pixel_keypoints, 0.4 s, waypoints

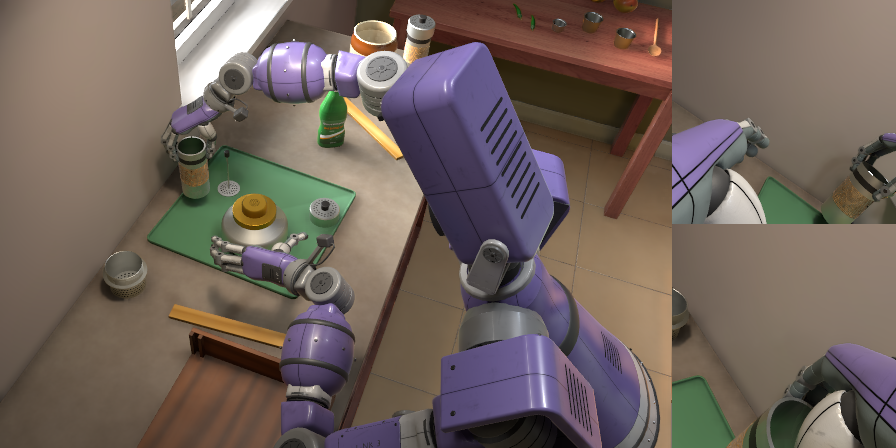R -304 -149 1456, -8 66 74, -99 5 -15, 52, tips 15 16 124, 21 82 126, 4 83 126, -12 77 122. L -147 23 1308, -18 -45 88, 98 -7 17, 96, tips 15 36 106, 21 -129 107, 4 -131 108, -12 -130 105. Base. Camera 1166, 8 -66 -75

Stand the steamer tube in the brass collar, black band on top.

R373309449390377454362382451t503535490i499475495m501485497r500494499 L428562500453513500392520500t500500500i500501501m500500500r500500500 B500500500
